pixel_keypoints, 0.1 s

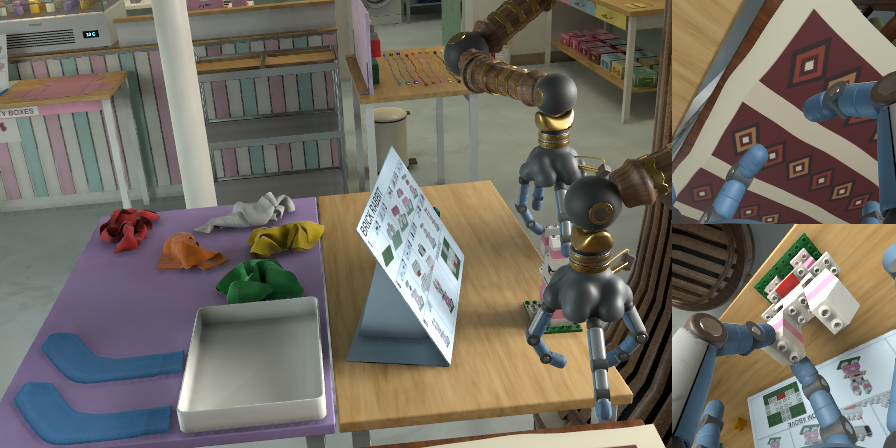R 450 4 1629, 8 91 41, -100 8 2, 29, tips 0 -25 178, 116 0 177, 0 24 178, -116 0 177. L 401 226 1259, 8 91 41, 99 -4 -12, 53, tips 0 36 166, 146 0 158, 0 -36 166, -146 0 158. Base. Camera 909, -8 -91 -41

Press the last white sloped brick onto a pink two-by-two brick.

R714416499726495499700498499t500498500i501500500m500502500r499500500 L748610500t500500500i500500500m500500499r500500501 B500500500
